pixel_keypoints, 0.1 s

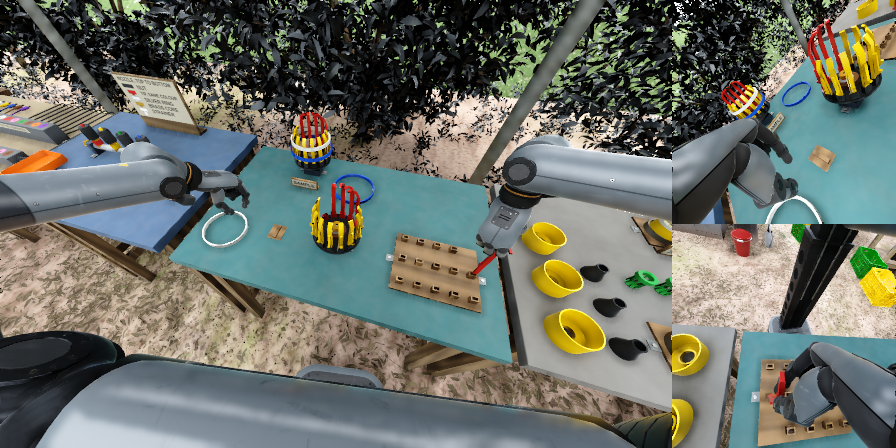R 389 56 527, 46 42 78, -64 77 -4, 0, tips 17 37 123, 24 53 124, 6 44 73, -13 40 65. L -278 -50 627, 0 61 79, -64 61 -47, 10, tips 17 -27 124, 25 -65 125, 6 -44 75, -13 -40 66. Base. Camera 620, 0 -61 -79

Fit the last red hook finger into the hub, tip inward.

R681474403674507423668518422t501507498i499493497m500500497r500500497 L383421499t500500500i500500500m500500500r500500500 B500500500
